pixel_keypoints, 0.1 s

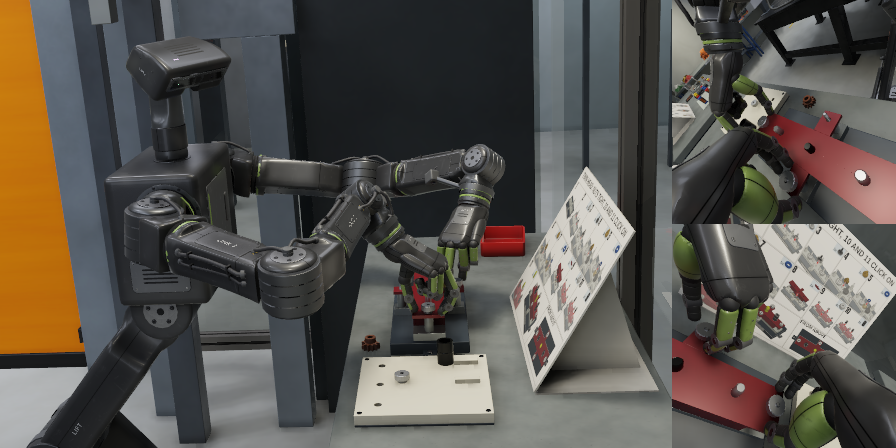R 163 144 1670, 9 95 30, 97 -1 -26, 35, tips 16 21 124, 24 71 125, 6 71 125, -10 41 63, -22 39 59. L 226 102 1788, 8 95 29, 54 -28 79, 34, tips 15 -23 124, 24 -71 126, 6 -72 125, -10 -41 59, -22 -41 54. Base. Camera 703, -7 -96 -28

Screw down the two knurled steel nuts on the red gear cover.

R587524500574620500607620500t501497501i500500500m500500500r500500502l500500500 L615489500624572501612588498t500500500i500499500m500500500r500501504l500501503 B500500500
